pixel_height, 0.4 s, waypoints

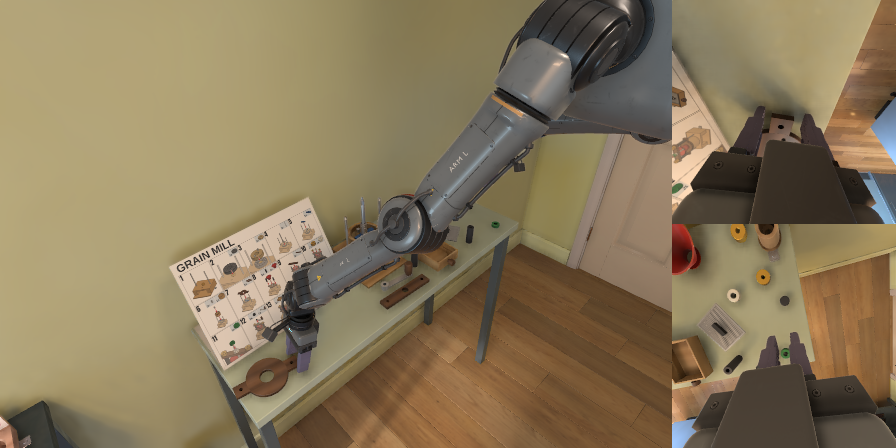R 442 765 1218, -15 97 21, 81 0 59, 19. L -178 892 651, -19 98 -11, 50 0 -86, 52. Base. Camera 908, -5 59 80, 100 9 0

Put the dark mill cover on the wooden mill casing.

R486180143 L296357017500500500468 B500500500
